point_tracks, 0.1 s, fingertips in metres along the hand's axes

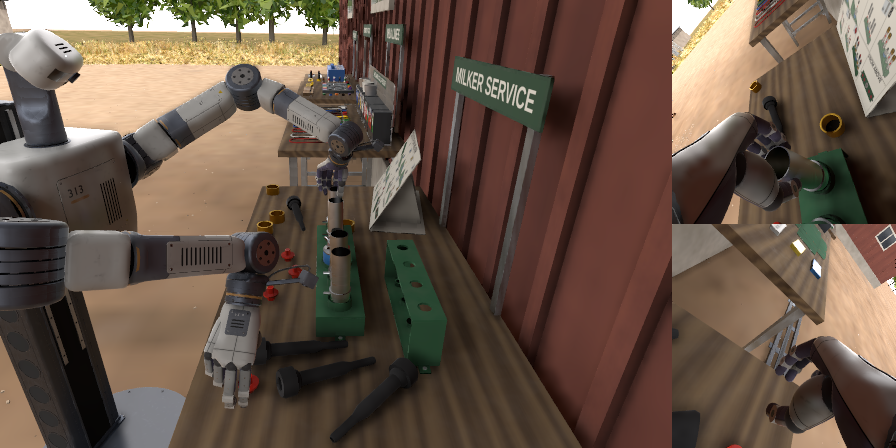R -155 268 691, -13 89 43, -4 43 -90, 36, tips 15 21 125, 24 72 126, 6 72 125, -10 40 66, -22 39 59. L 1 -90 1258, -4 90 43, 29 42 -86, 36, tips 15 -22 124, 21 -73 125, 4 -74 125, -12 -68 121, -28 -70 109. Base. Camera 641, 1 -90 -43
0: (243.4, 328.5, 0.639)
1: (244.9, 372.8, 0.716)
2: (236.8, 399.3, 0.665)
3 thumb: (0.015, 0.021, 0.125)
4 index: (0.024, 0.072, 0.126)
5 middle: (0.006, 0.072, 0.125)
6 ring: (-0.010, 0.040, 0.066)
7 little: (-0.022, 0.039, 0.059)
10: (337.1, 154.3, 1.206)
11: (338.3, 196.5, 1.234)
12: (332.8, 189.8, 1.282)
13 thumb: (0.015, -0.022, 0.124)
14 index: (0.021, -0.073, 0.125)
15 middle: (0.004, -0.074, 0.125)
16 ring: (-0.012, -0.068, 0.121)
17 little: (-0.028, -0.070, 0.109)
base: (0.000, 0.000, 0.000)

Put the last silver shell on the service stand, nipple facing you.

0: (243.2, 328.7, 0.639)
1: (244.8, 373.0, 0.716)
2: (236.7, 399.6, 0.665)
3 thumb: (0.015, 0.021, 0.124)
7 little: (-0.021, 0.039, 0.059)
10: (337.1, 154.6, 1.207)
11: (337.5, 195.9, 1.241)
12: (333.5, 190.9, 1.276)
13 thumb: (0.017, -0.049, 0.116)
14 index: (0.020, -0.057, 0.121)
15 middle: (0.004, -0.064, 0.123)
